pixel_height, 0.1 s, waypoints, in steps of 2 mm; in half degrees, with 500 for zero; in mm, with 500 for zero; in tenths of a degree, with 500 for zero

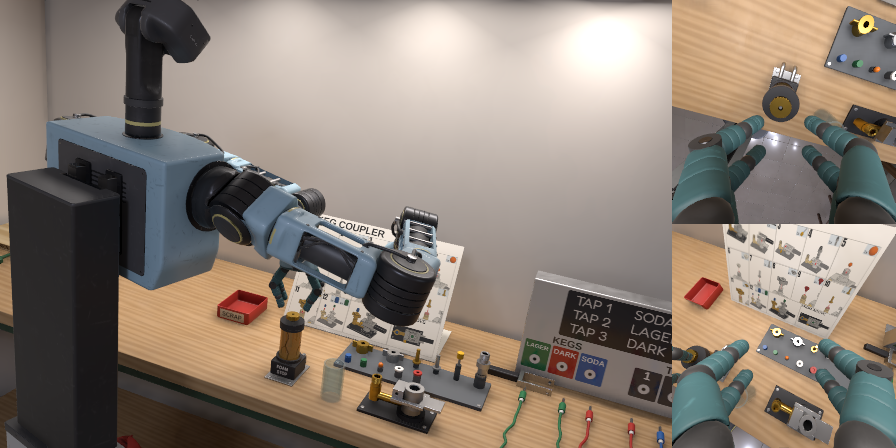R 193 595 1409, -4 76 64, 100 0 7, 72, tips 19 -44 131, 19 44 131, -19 44 131, -19 -44 131. L -17 673 1406, 0 100 0, 99 0 -11, 41, tips 19 29 131, 19 -28 131, -19 -28 131, -19 28 131. Base. Camera 1730, 4 33 94, 99 -11 0

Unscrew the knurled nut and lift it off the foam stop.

R394276568500500500501t500500499i500500500m500500500r500500500 L292307518500500499499t500499500i500500500m500500500r500500500 B500500500
